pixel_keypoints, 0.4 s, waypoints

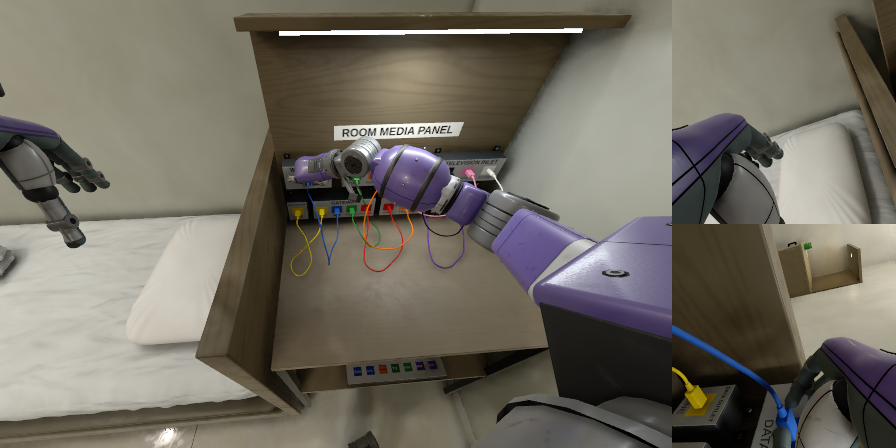R -80 -121 648, -15 5 99, -99 -4 -15, 11, tips 18 29 106, 17 66 108, 7 44 70, -10 41 62. L -321 -23 287, 0 70 72, 45 64 -62, 96, tips 15 12 123, 21 -106 124, 4 -106 125, -13 -107 122. Base. Head -27 46. Camera 1376, 0 -70 -72

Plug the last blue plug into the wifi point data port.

R472426481475443484467442486t500500500i500500500m499500503r500499503 L145318499237515498259435499 B500500500
